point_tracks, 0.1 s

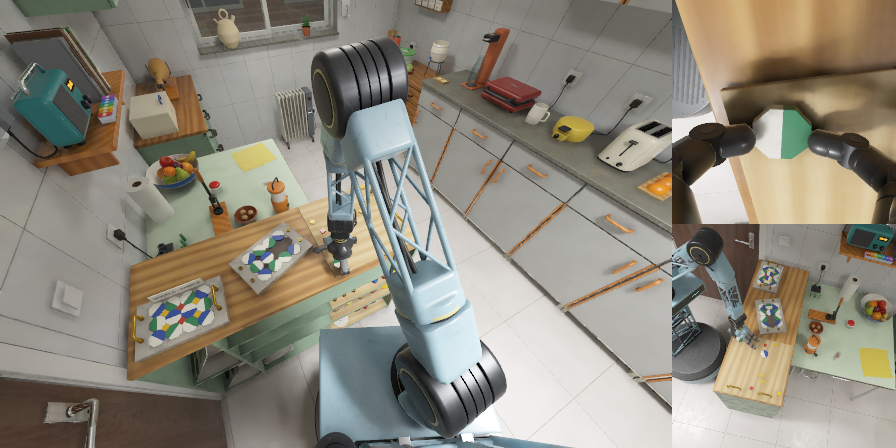R 15 157 1000, 0 61 79, -28 -76 59, 43, tips 0 -36 159, 30 119 162, 0 30 160, -30 119 162. Base. Camera 907, 0 -62 -79
0: (338.9, 245.1, 0.905)
1: (340.7, 267.3, 0.982)
2: (336.3, 254.4, 1.019)
3: (0.000, -0.036, 0.159)
4: (0.030, 0.119, 0.162)
5: (0.000, 0.030, 0.160)
6: (-0.030, 0.119, 0.162)
base: (0.000, 0.000, 0.000)

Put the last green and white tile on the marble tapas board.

0: (338.9, 245.1, 0.905)
1: (340.2, 265.7, 0.986)
2: (336.8, 255.9, 1.014)
3: (0.000, -0.034, 0.157)
4: (0.030, 0.114, 0.166)
5: (0.000, 0.028, 0.160)
6: (-0.030, 0.114, 0.165)
